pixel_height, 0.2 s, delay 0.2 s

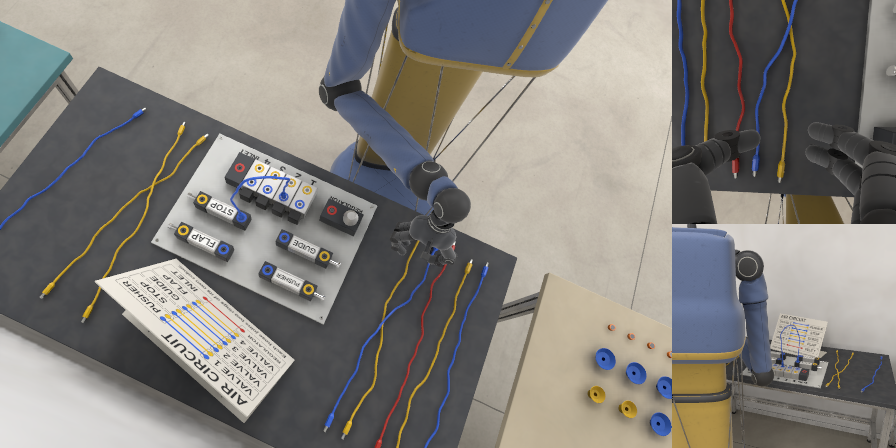R 338 1158 323, -3 99 -14, -90 4 44, 56, tips 0 -40 164, 15 38 166, -15 39 166. Base. Camera 1251, 10 94 32, 99 -10 0

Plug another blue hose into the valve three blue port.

R433248055517508495499i500500500m500500500 B500500500
